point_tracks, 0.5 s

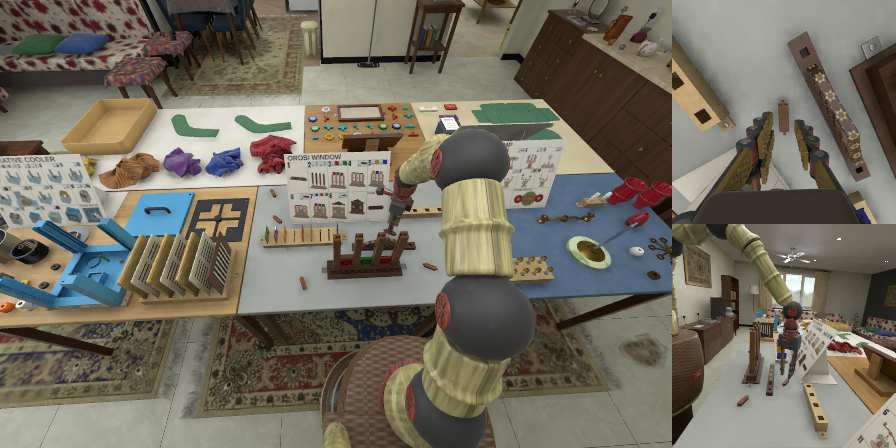R 231 4 1047, -1 58 81, -42 74 -53, 28. Base. Camera 915, 0 -58 -81
0: (397.1, 205.5, 0.949)
1: (392.9, 219.8, 1.059)
2: (389.3, 228.4, 1.034)
base: (0.000, 0.000, 0.000)

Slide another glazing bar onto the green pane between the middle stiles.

0: (395.2, 211.6, 0.980)
1: (391.3, 224.8, 1.090)
2: (387.8, 233.3, 1.065)
